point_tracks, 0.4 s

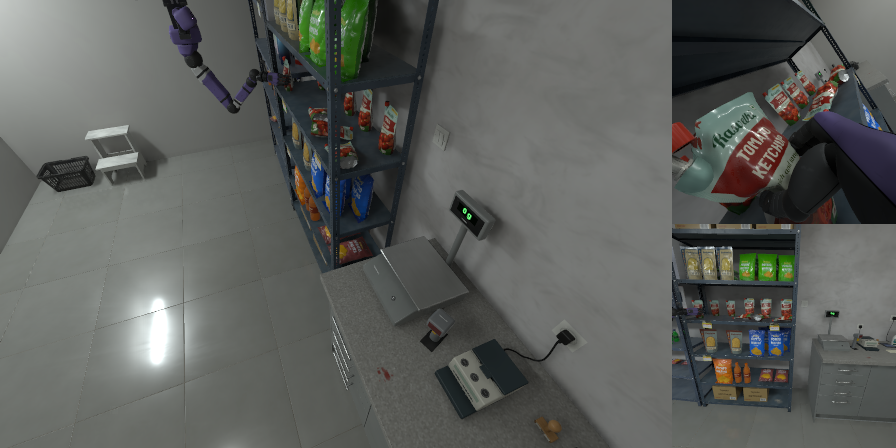R -325 -1000 1964, 92 -14 36, 38 56 -74, 41, tips 16 11 123, 20 68 123, 4 65 124, -13 69 120, -28 61 108. Base. Camera 1101, 0 -70 -71
0: (269.5, 75.2, 1.920)
1: (286.1, 75.2, 1.986)
2: (288.3, 76.8, 1.941)
3: (0.016, 0.011, 0.123)
4: (0.020, 0.068, 0.123)
5: (0.004, 0.065, 0.124)
6: (-0.013, 0.069, 0.120)
7: (-0.028, 0.061, 0.108)
base: (0.000, 0.000, 0.000)

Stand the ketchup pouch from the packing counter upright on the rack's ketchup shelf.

0: (270.5, 77.1, 1.931)
1: (287.3, 77.2, 1.991)
2: (288.9, 78.4, 1.957)
3: (0.015, 0.019, 0.122)
4: (0.021, 0.063, 0.122)
5: (0.004, 0.061, 0.122)
6: (-0.012, 0.066, 0.120)
7: (-0.028, 0.060, 0.108)
